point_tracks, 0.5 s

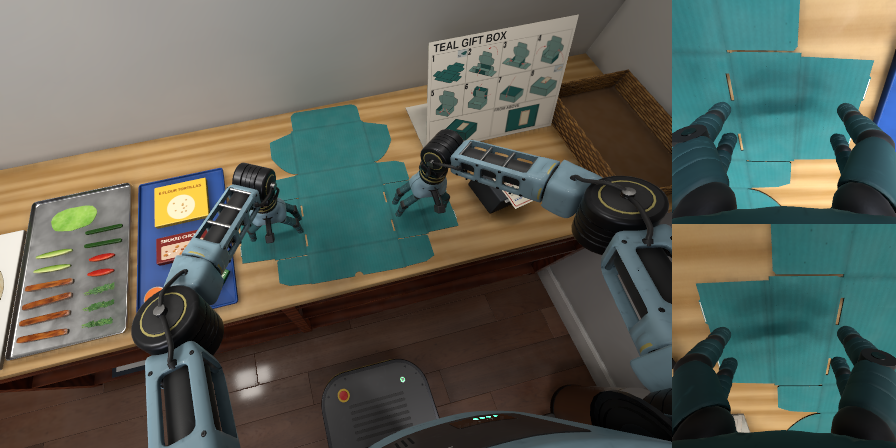R 224 -57 865, 2 42 90, -98 17 -6, 106, tips 19 -61 131, 19 61 131, -19 61 131, -19 -61 131. L -157 9 843, 2 42 91, -98 17 -5, 106, tips 19 61 131, 19 -61 131, -19 -61 131, -19 61 131. Base. Camera 1681, -2 -42 -91
0: (429.4, 177.1, 0.757)
1: (441.2, 197.9, 0.869)
2: (395.8, 205.9, 0.862)
3: (0.019, -0.061, 0.131)
4: (0.019, 0.061, 0.131)
5: (-0.019, 0.061, 0.131)
6: (-0.019, -0.061, 0.131)
10: (264.8, 204.7, 0.734)
11: (251.0, 230.6, 0.840)
12: (298.8, 222.3, 0.846)
13: (0.019, 0.061, 0.131)
14: (0.019, -0.061, 0.131)
15: (-0.019, -0.061, 0.131)
16: (-0.019, 0.061, 0.131)
base: (0.000, 0.000, 0.000)

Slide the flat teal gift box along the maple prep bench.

0: (426.2, 189.2, 0.793)
1: (437.9, 207.5, 0.905)
2: (394.2, 215.3, 0.898)
4: (0.019, 0.062, 0.131)
10: (268.5, 216.1, 0.771)
11: (254.7, 239.4, 0.877)
12: (300.5, 231.4, 0.883)
